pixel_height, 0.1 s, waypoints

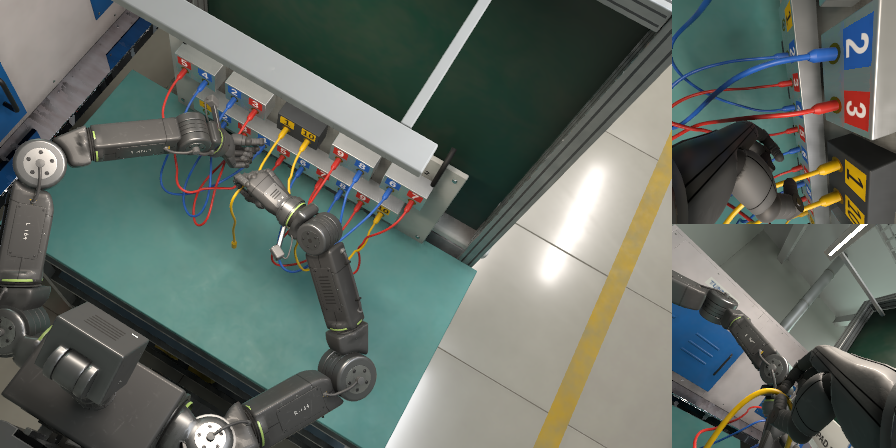R -27 1315 599, -58 68 45, -50 -73 46, 0, tips 16 30 90, 16 44 92, 5 38 53, -9 36 47, -18 35 42. L 19 1431 751, 97 22 12, 24 -96 -14, 13, tips 14 -21 91, 14 -58 91, 5 -37 62, -8 -34 56, -18 -33 50. Base. Camera 1710, 12 92 37, 99 -13 0

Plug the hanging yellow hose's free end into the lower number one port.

R236189395500501499501t500512494i503488491r500500500l501499501 L232175285500500501500t500502500i500500500m500500500r500500500l500500499 B500500500
